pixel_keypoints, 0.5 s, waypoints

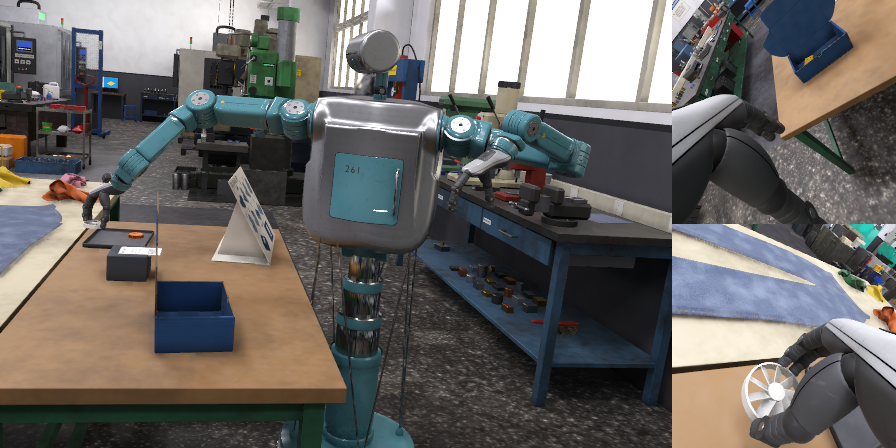R -723 -8 1937, -21 97 7, -81 -22 55, 61, tips 15 9 124, 21 85 125, 4 85 125. L 322 -44 1526, -9 98 20, 89 -1 46, 96, tips 15 12 123, 21 -104 125, 4 -106 125. Base. Camera 577, 9 -98 -20

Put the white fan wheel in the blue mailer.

R268436501267498503253491499t501519498i499488499m500493499 L641396501653471501614470501t500500500i500499500m500500500 B545520500
